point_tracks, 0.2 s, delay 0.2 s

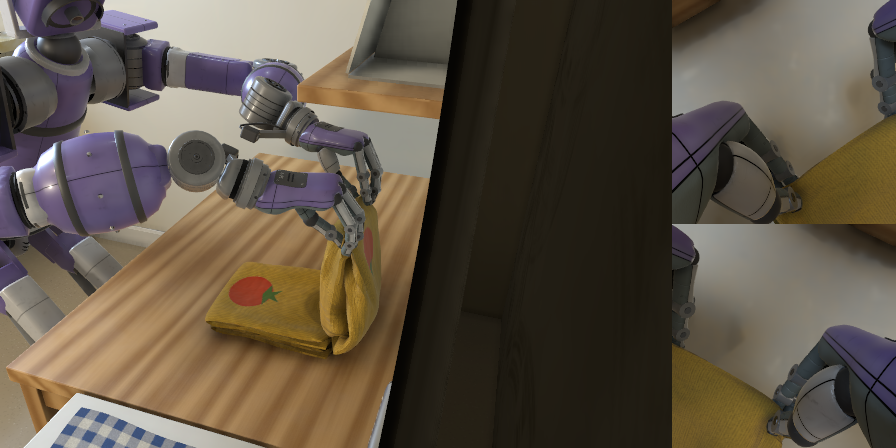R 13 18 756, 48 72 50, 88 -37 -30, 0, tips 16 39 125, 22 54 127, 7 53 126, -13 47 122. L 42 -43 868, 39 90 17, -83 27 49, 1, tips 16 -38 125, 22 -54 127, 5 -54 128, -13 -47 121. Base. Camera 592, 3 -87 -49
0: (300.1, 168.3, 0.696)
1: (338.2, 238.5, 0.759)
2: (351.0, 233.2, 0.753)
3: (0.016, 0.039, 0.125)
4: (0.022, 0.054, 0.127)
5: (0.007, 0.053, 0.126)
6: (-0.013, 0.047, 0.122)
10: (331.9, 124.7, 0.847)
11: (356.2, 197.9, 0.873)
12: (367.8, 193.9, 0.863)
13: (0.016, -0.038, 0.125)
14: (0.022, -0.054, 0.127)
15: (0.005, -0.054, 0.128)
16: (-0.013, -0.047, 0.121)
base: (0.000, 0.000, 0.000)

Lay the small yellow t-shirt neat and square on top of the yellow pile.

0: (283.0, 168.4, 0.702)
1: (322.1, 238.1, 0.765)
2: (334.7, 232.9, 0.759)
3: (0.021, 0.078, 0.104)
4: (0.019, 0.029, 0.114)
5: (0.005, 0.040, 0.119)
10: (317.5, 124.8, 0.852)
11: (342.4, 197.5, 0.878)
12: (353.0, 193.8, 0.868)
13: (0.020, -0.077, 0.104)
14: (0.019, -0.029, 0.114)
15: (0.005, -0.038, 0.119)
16: (-0.013, -0.048, 0.122)
